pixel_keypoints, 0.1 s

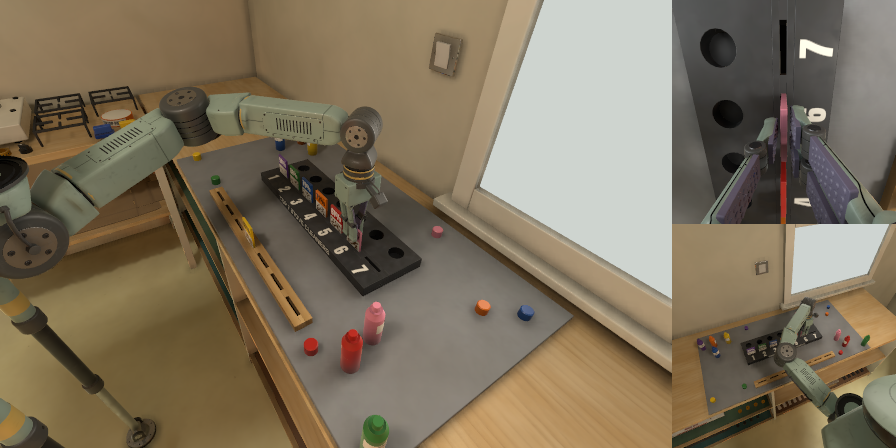R 43 12 795, -2 77 64, -84 33 -43, 12. Base. Camera 606, 2 -77 -64

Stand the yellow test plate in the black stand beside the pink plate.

R520424473524487478510496473
